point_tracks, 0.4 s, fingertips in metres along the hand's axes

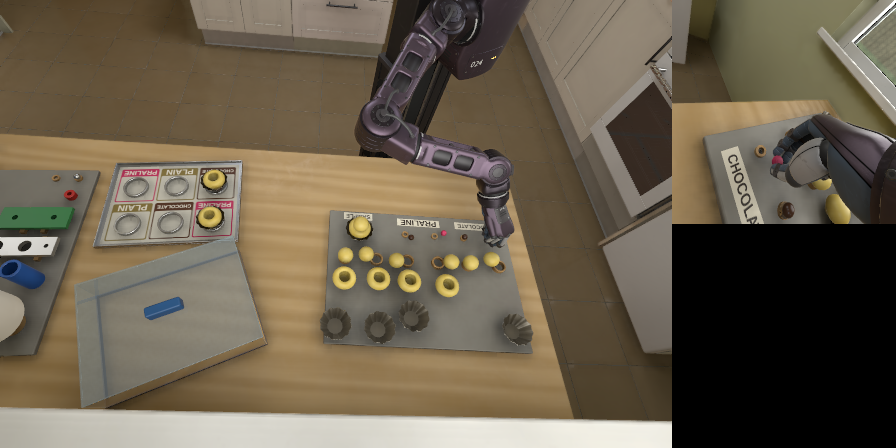R 383 31 849, -7 48 88, 50 78 -38, 8, tips 13 30 104, 20 51 106, 5 50 105, -8 34 53, -18 33 48. Base. Camera 770, 7 -48 -87
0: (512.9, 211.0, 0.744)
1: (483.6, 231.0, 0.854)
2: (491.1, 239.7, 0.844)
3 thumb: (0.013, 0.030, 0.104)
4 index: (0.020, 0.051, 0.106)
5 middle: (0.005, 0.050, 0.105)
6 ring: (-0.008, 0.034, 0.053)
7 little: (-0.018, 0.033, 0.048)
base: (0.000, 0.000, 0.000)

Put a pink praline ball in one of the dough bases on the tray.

0: (512.8, 189.5, 0.679)
1: (483.1, 216.2, 0.787)
2: (488.0, 223.2, 0.779)
3 thumb: (0.013, 0.036, 0.103)
4 index: (0.019, 0.046, 0.105)
5 middle: (0.005, 0.048, 0.104)
6 ring: (-0.008, 0.035, 0.051)
7 little: (-0.018, 0.034, 0.046)
